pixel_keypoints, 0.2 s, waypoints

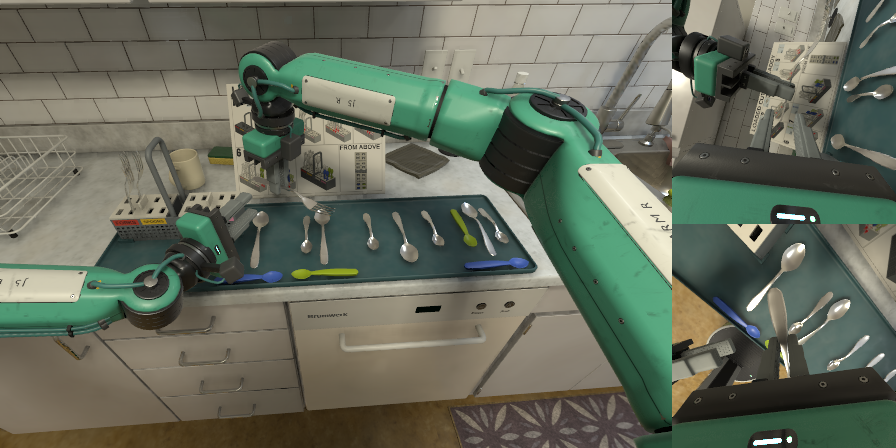R -112 -77 609, -7 72 69, 52 -57 64, 12. L -160 -31 558, 41 -62 67, 10 76 64, 26. Base. Head -3 41. Camera 1444, 0 -75 -66

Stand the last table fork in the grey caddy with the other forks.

R424355494425444500435435491 L380527514428477509424450514 B500500500
